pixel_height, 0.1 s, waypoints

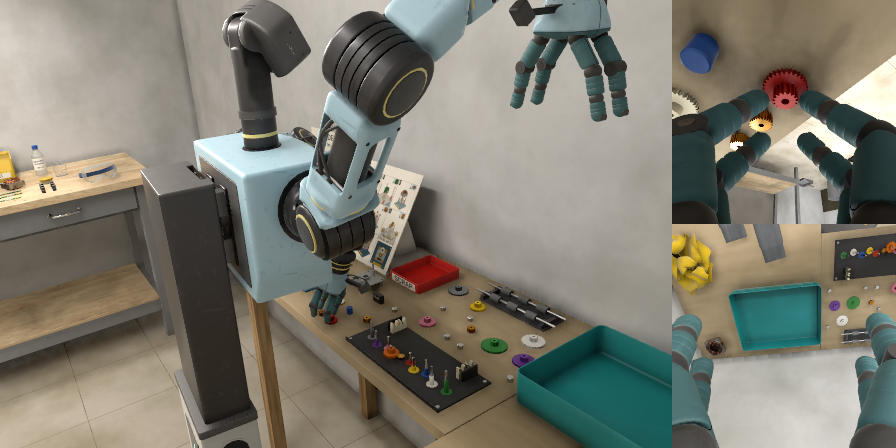R 282 137 723, 0 100 0, -45 0 89, 112, tips 19 -66 131, 19 66 131, -19 66 131, -19 -66 131. L -86 701 1220, -31 94 14, -39 0 -92, 21, tips 18 18 131, 19 -18 131, -19 -18 131, -19 19 131. Base. Camera 727, -3 36 93, 100 8 0

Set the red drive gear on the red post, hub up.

R564101590500500500500 L323310026500500500479t500494499i500508498m500509498r500491498 B500500500
